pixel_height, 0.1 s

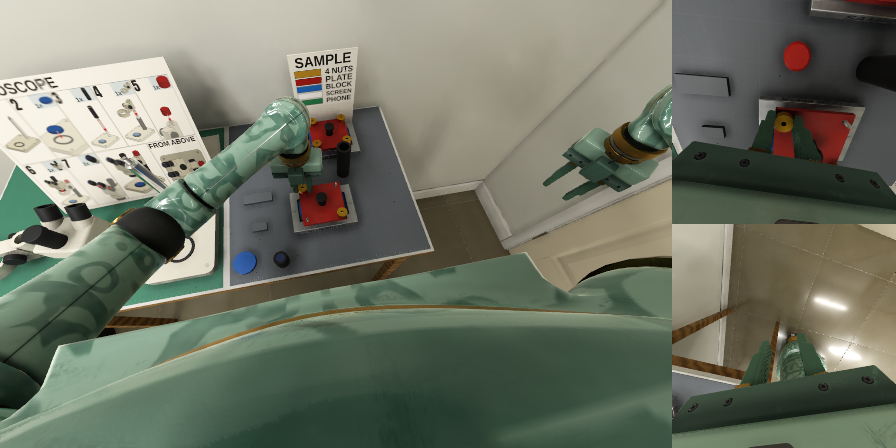R 497 436 280, 0 100 1, 65 1 -76, 37. L -87 513 330, 0 100 -1, 100 1 4, 24. Base. Camera 575, 0 92 40, 100 0 0

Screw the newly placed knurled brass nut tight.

R560186139 L302186061500552499476 B500500500
